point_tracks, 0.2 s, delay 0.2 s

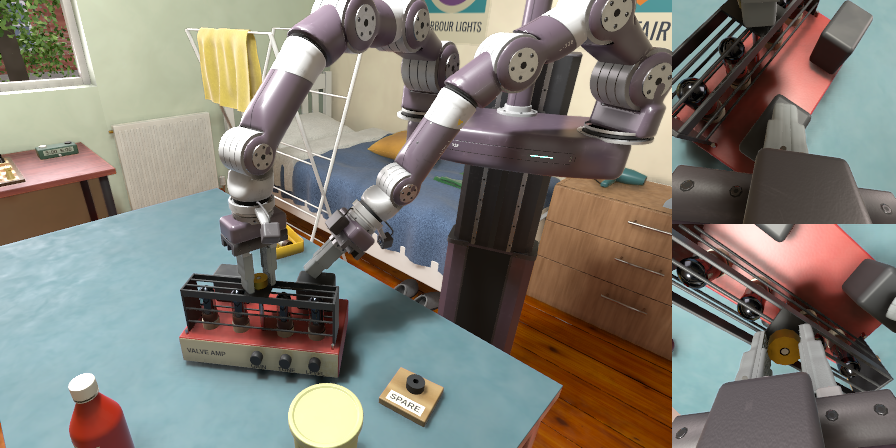R -132 95 694, -1 89 45, 79 -26 55, 29. L -43 84 772, -70 70 11, -30 -44 85, 0. Base. Camera 573, 1 -89 -45
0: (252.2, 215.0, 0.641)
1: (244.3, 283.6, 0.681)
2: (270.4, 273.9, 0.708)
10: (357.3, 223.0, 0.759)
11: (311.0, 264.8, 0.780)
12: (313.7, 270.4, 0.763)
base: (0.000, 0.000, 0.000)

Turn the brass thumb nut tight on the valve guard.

0: (252.8, 215.0, 0.641)
1: (246.4, 276.9, 0.699)
2: (270.1, 280.9, 0.689)
10: (358.4, 227.8, 0.762)
11: (313.4, 270.0, 0.786)
12: (316.2, 275.8, 0.768)
